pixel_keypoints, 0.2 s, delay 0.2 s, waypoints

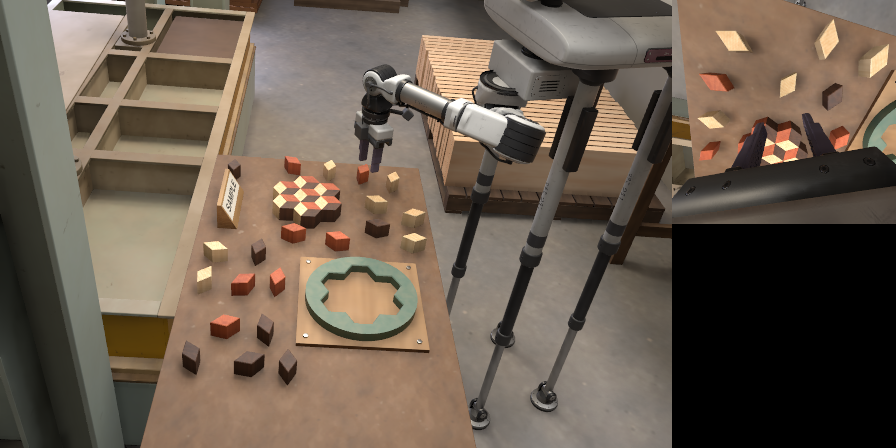R 84 -159 1687, -9 80 59, 46 56 -69, 50. Base. Camera 1020, 9 -80 -59

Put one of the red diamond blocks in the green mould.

R534340556522390553536409556 B500500500
